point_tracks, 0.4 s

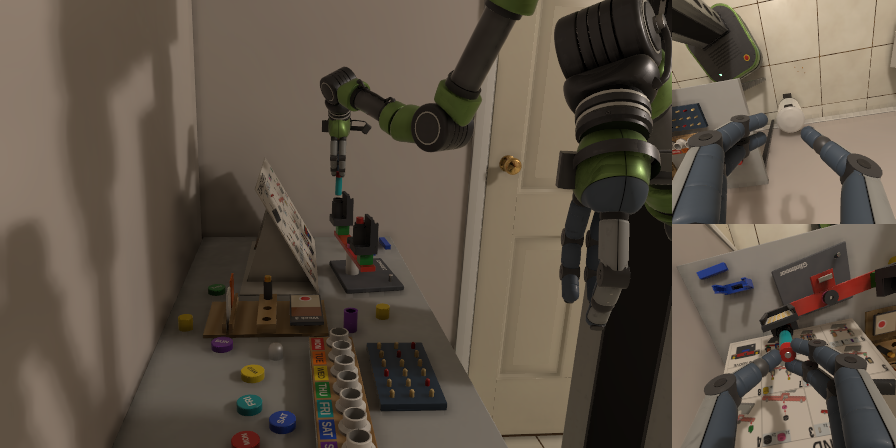R 6 -145 1608, -2 97 24, -5 24 -97, 5, tips 0 -11 145, 12 15 146, -12 8 145. L 231 68 541, -2 96 28, -17 28 -95, 36, tips 0 27 146, 12 -26 147, -12 -26 147. Base. Camera 578, 2 -96 -28
0: (338.4, 124.3, 1.579)
1: (337.6, 168.5, 1.620)
2: (337.1, 169.9, 1.595)
3: (0.000, -0.011, 0.145)
4: (0.012, 0.015, 0.146)
5: (-0.012, 0.008, 0.145)
10: (609.6, 167.3, 0.507)
11: (597.1, 310.4, 0.515)
12: (582.8, 285.9, 0.568)
13: (0.000, 0.027, 0.146)
14: (0.012, -0.026, 0.147)
15: (-0.012, -0.026, 0.147)
base: (0.000, 0.000, 0.000)

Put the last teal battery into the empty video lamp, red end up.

0: (340.0, 125.8, 1.578)
1: (337.8, 170.1, 1.618)
2: (337.5, 171.3, 1.599)
3: (0.000, -0.002, 0.141)
4: (0.012, 0.000, 0.139)
5: (-0.012, 0.007, 0.146)
10: (609.9, 167.2, 0.507)
11: (597.1, 310.2, 0.515)
12: (582.9, 285.8, 0.568)
13: (0.000, 0.027, 0.145)
